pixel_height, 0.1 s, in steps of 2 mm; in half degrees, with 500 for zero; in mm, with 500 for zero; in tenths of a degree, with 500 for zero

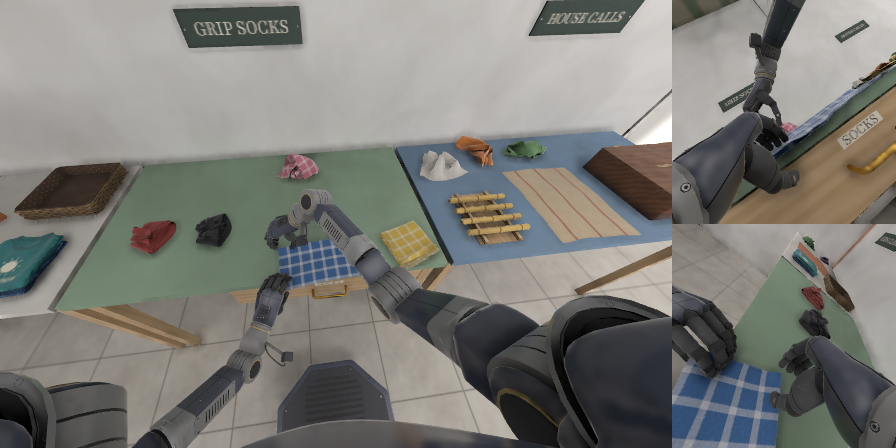R -175 638 403, -4 100 0, -100 -4 3, 39, tips 15 20 124, 21 74 126, 4 74 125, -12 75 122, -28 76 109. L -160 705 289, 22 57 79, -15 82 -55, 45, tips 15 -17 124, 21 -77 125, 4 -77 125, -12 -78 122, -27 -79 109. Base. Camera 1493, 0 79 61, 100 0 0

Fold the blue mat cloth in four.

R282245427500499500501t500499500l500500500 L286286393499500501488t500489500i500510500m500502499r500511500l500512500 B500500500
